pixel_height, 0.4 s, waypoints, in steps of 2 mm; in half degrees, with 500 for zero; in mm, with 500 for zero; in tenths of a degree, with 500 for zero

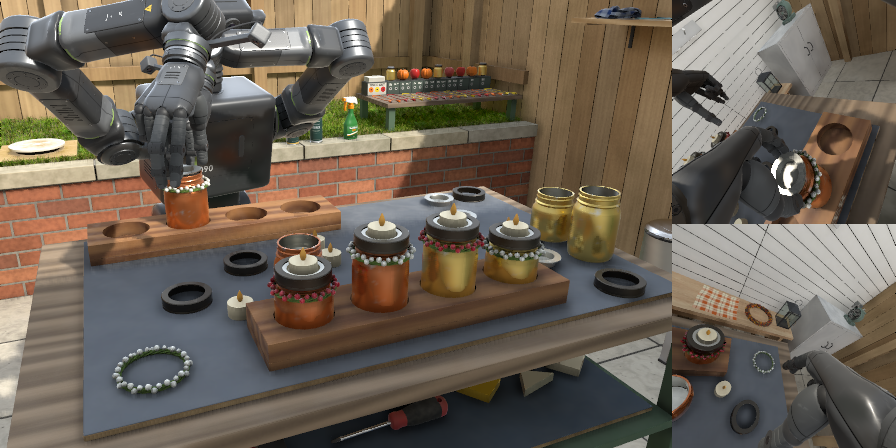R -205 211 765, 0 100 -1, -17 -1 -99, 96, tips 15 -11 123, 23 103 125, 7 105 125, -10 40 66, -22 39 59. L -277 278 1008, 0 100 -2, 15 2 99, 58, tips 15 -11 124, 24 -84 125, 6 -84 125, -10 -41 61, -22 -40 55. Base. Camera 1290, 0 36 93, 100 0 0

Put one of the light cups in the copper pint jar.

R185166539500500500488t500513501i500493500m500492500r500500500l500500500 L181167505500500500497t500499500i500501500m500501500r500500499l500500500 B500500500
